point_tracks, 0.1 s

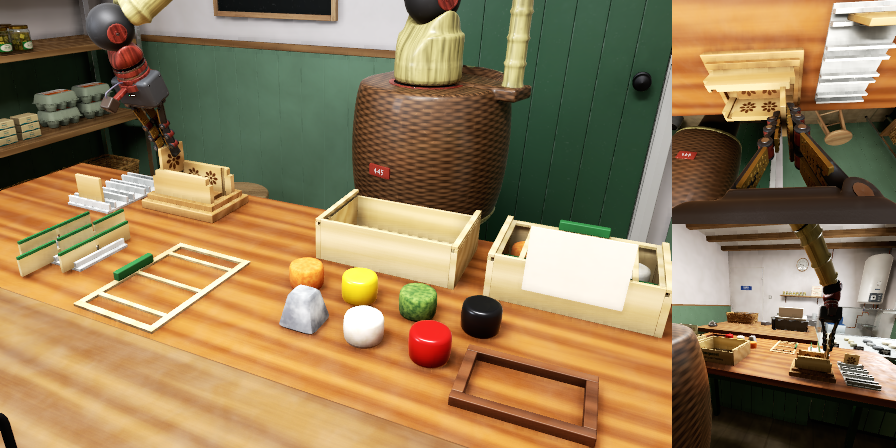R -357 -165 1214, 18 68 71, -90 -18 40, 7. Base. Camera 472, 0 -91 -41
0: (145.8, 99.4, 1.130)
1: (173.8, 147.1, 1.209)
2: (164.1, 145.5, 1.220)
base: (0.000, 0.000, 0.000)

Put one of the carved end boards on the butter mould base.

0: (146.4, 107.9, 1.137)
1: (173.1, 154.6, 1.217)
2: (165.9, 153.4, 1.225)
